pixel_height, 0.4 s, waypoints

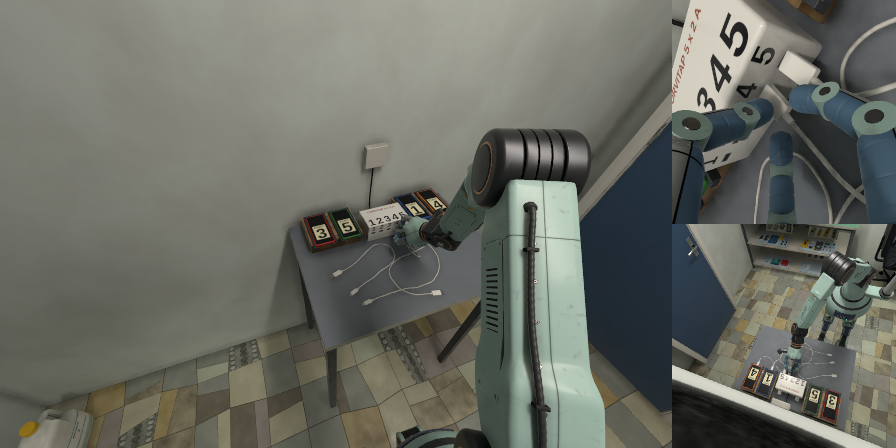R 229 659 634, -25 70 67, 23 72 -66, 22, tips 0 -17 147, 22 0 146, -17 7 147. Base. Camera 713, 0 70 71, 100 0 0

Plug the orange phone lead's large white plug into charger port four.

R407228063500500500497t500500500i494508501m501501500 B500500500
